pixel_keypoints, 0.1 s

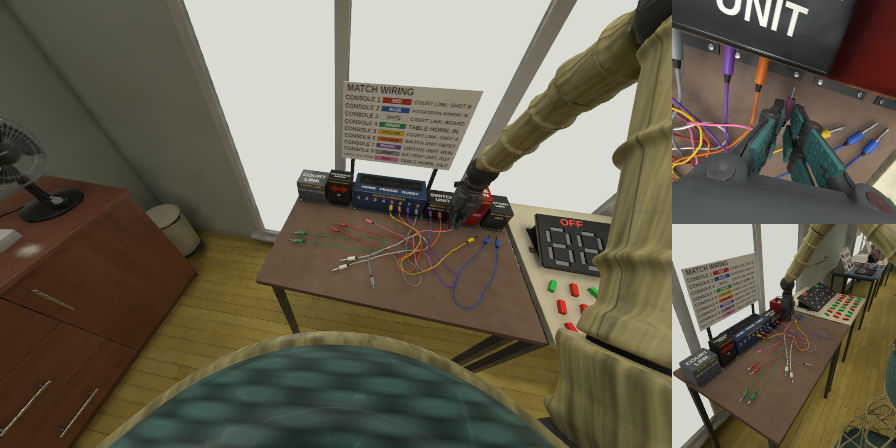R 453 -8 861, 0 68 73, 98 16 -15, 10. Base. Camera 697, 0 -67 -74

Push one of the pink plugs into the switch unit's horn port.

R627459517612493514616494516 B500500500
